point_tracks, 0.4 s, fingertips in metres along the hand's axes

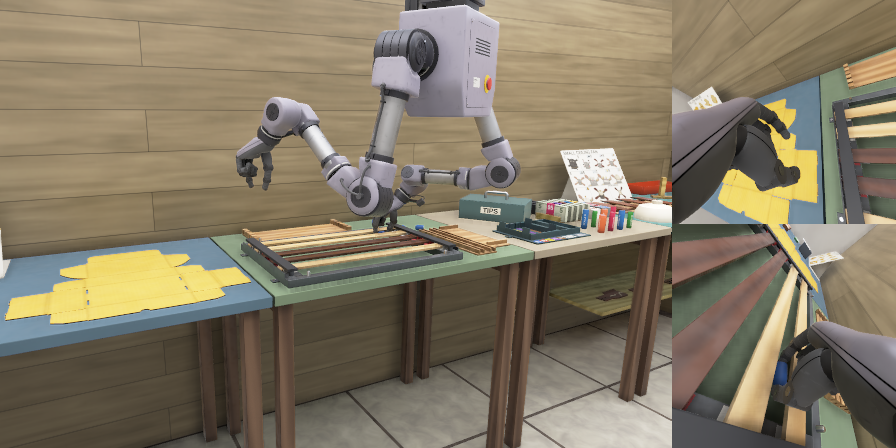R 165 32 1813, -13 90 41, -94 2 -33, 12, tips 14 27 124, 22 66 125, 5 43 69, -11 40 61, -27 38 55. L -220 -110 1391, -1 97 23, 84 13 -52, 26, tips 15 -18 124, 23 -75 125, 5 -43 74, -11 -40 66, -27 -38 59. Base. Camera 462, 0 -98 -22
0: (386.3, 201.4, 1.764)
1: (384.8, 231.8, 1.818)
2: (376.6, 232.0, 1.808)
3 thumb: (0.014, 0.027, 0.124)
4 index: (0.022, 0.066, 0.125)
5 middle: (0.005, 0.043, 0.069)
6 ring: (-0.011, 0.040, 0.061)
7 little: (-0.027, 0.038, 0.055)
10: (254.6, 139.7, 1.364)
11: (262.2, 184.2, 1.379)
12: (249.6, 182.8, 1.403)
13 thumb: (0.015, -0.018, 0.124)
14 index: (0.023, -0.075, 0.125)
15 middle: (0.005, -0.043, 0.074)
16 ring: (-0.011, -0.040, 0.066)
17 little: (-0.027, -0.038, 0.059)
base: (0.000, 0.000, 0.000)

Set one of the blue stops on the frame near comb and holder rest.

0: (385.5, 190.4, 1.761)
1: (383.3, 221.7, 1.810)
2: (378.1, 221.7, 1.804)
3 thumb: (0.016, 0.039, 0.120)
4 index: (0.021, 0.054, 0.121)
5 middle: (0.005, 0.043, 0.065)
6 ring: (-0.011, 0.041, 0.058)
7 little: (-0.027, 0.038, 0.053)
10: (254.5, 139.7, 1.364)
11: (262.2, 184.2, 1.379)
12: (249.5, 182.7, 1.403)
13 thumb: (0.014, -0.019, 0.124)
